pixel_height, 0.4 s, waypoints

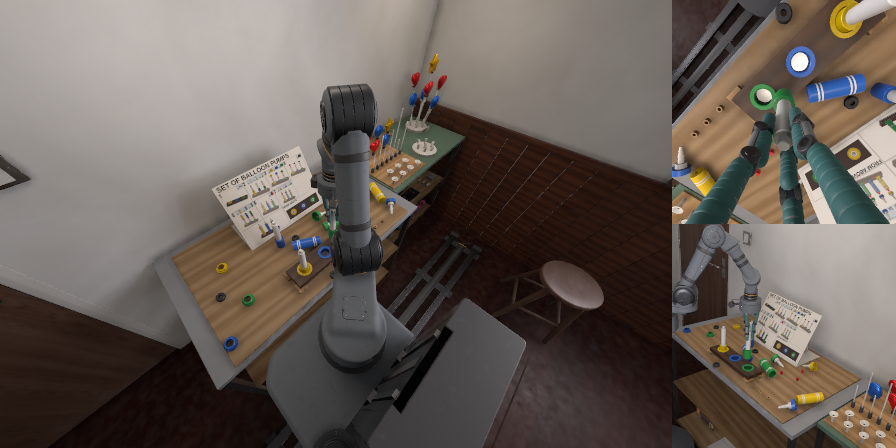R -13 655 567, -1 100 0, -71 0 -70, 22. Base. Camera 848, 0 78 63, 100 0 0

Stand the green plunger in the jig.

R343215185501500499478
